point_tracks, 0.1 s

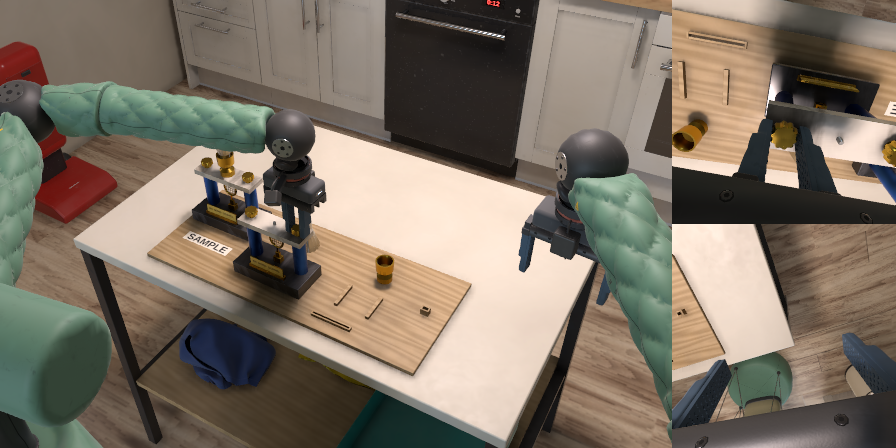R 336 81 1037, 3 77 64, 80 36 -48, 110. L -73 7 1337, 3 77 64, -82 -35 46, 24. Camera 1013, -3 -77 -64
0: (577.6, 214.8, 0.960)
1: (521.6, 260.5, 1.068)
2: (605.5, 295.8, 1.006)
10: (292.4, 175.8, 1.260)
11: (287.6, 222.8, 1.347)
12: (305.8, 230.9, 1.327)

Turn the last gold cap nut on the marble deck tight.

0: (577.6, 214.7, 0.960)
1: (521.6, 260.5, 1.068)
2: (605.5, 295.7, 1.006)
10: (292.4, 176.3, 1.259)
11: (290.5, 223.0, 1.346)
12: (302.8, 231.6, 1.326)
